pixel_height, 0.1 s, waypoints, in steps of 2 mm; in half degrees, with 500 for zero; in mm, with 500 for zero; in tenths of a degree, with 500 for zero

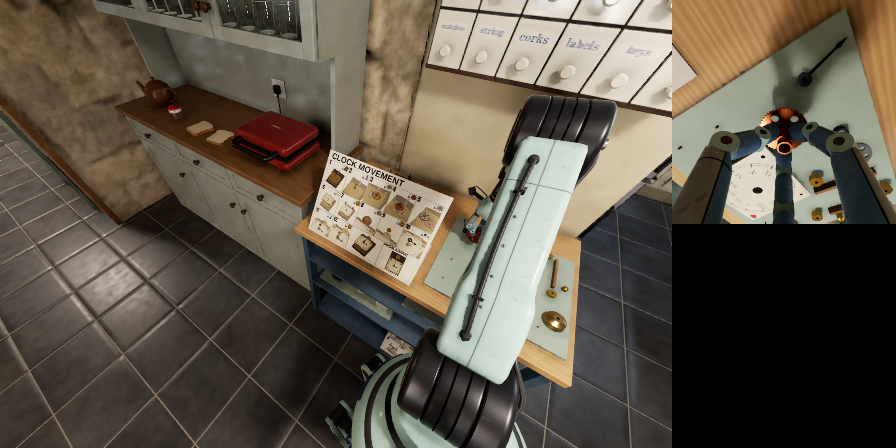R 477 655 538, -1 100 -1, 100 1 -8, 12, tips 0 -14 146, 12 7 147, -12 7 146. Base. Camera 1529, 0 75 66, 100 0 0

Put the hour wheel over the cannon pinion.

R477232437501500500488t500511495i484491491m515492492 B540507421
